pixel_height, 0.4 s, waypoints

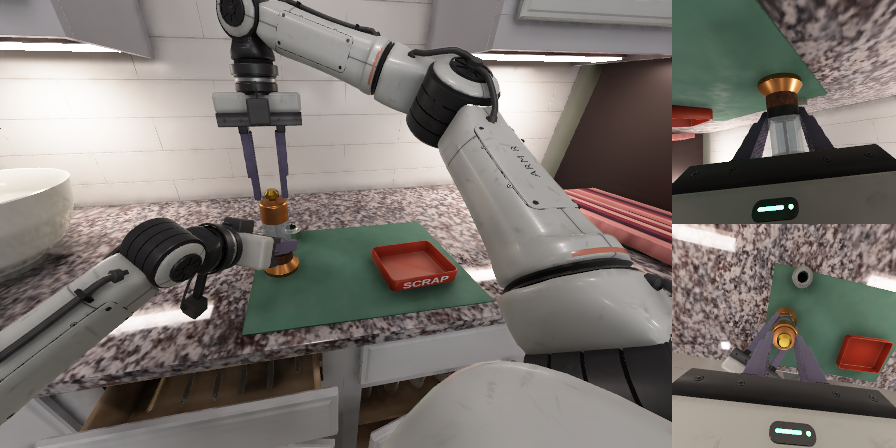R -124 167 430, 0 100 0, 98 0 22, 38. L -122 285 432, 26 50 83, -96 0 29, 52. Base. Head -46 29. Camera 351, 0 48 88, 100 0 0

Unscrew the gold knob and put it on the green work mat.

R270191183499610500500 L278242066500500500488 B500500500
